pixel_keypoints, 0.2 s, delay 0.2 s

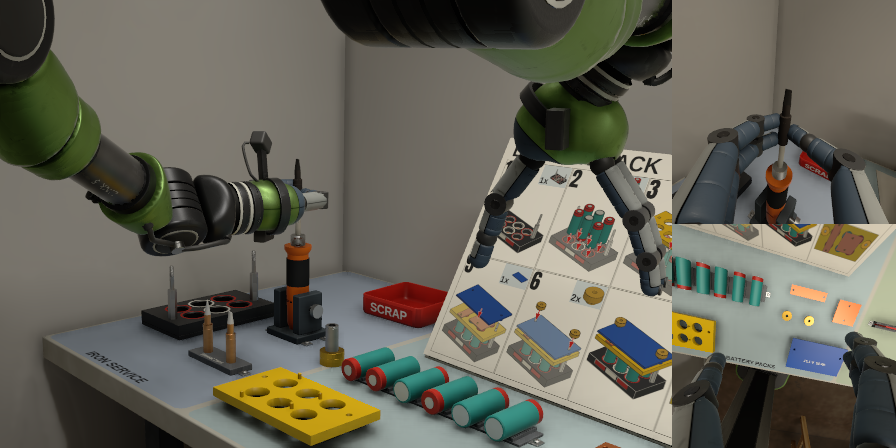R 192 32 746, 1 97 24, 87 11 -48, 126, tips 0 -75 146, 12 74 147, -12 74 147. L -51 -37 1139, 28 -13 95, 96 6 -27, 5, tips 0 11 144, 12 -11 146, -12 -11 146. Base. Camera 1178, 1 -98 -20

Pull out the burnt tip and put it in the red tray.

R732343499643539499814572499 L426449496467436497452436496t500481492i500515493m500517493 B500500500
